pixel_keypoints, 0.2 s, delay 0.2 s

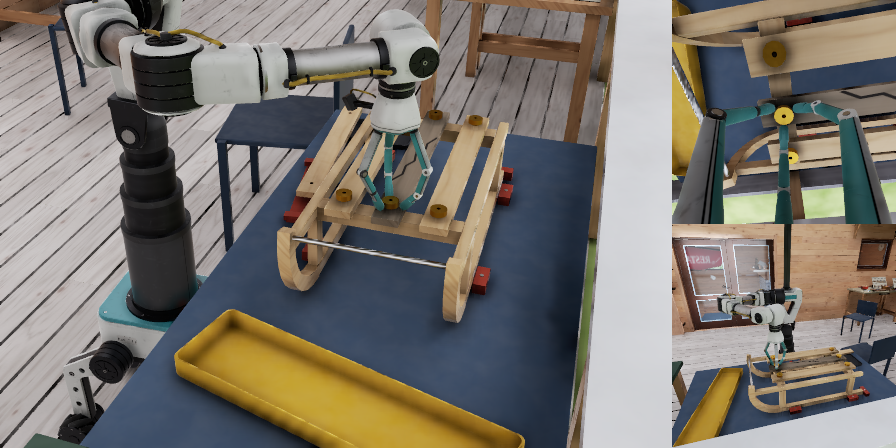R 96 -41 1391, 0 84 54, 83 -30 47, 33, tips 0 -23 199, 20 11 199, -20 11 199. Base. Camera 907, 1 -84 -54

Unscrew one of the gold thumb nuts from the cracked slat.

R557371500547472497561455503t500502500i497498500m502499500 B500500500
